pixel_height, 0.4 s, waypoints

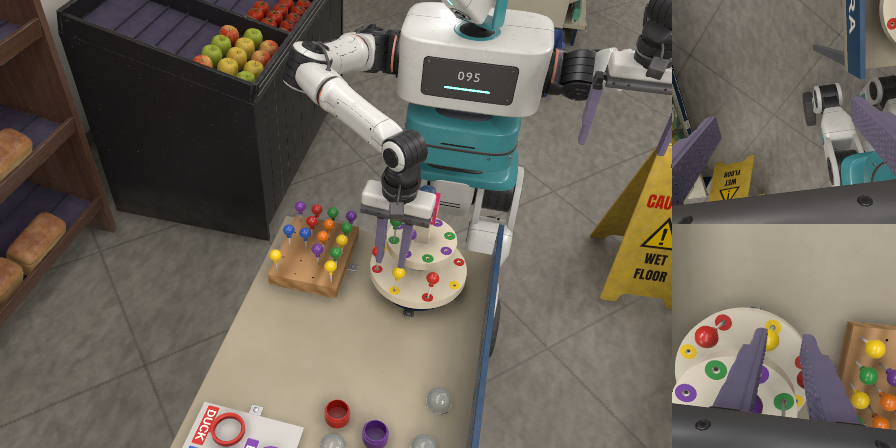R 108 888 851, -3 100 -2, -95 -2 31, 33. L 530 674 942, 0 100 0, -97 0 25, 128. Base. Camera 1027, 0 68 73, 100 0 0

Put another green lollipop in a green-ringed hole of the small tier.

R352248109500551498500 L621141353 B500500500
